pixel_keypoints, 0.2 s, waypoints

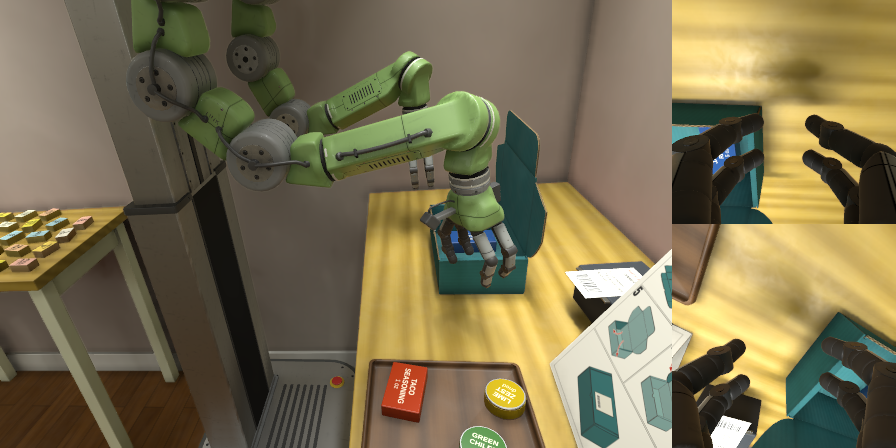R 242 67 720, 24 84 49, -41 -37 83, 67, tips 19 -41 146, 18 41 147, -18 41 147, -18 -41 146. L 215 -113 1044, 19 88 43, 12 -45 88, 36, tips 18 26 147, 18 -26 146, -18 -26 146, -18 26 147. Base. Camera 521, -10 -89 -44

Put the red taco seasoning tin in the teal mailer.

R636489426664603431620565438t500500500i500501500m500500500r500499500 L580361500584426497585436503t500500500i500500500m500500500r500500500 B500500500
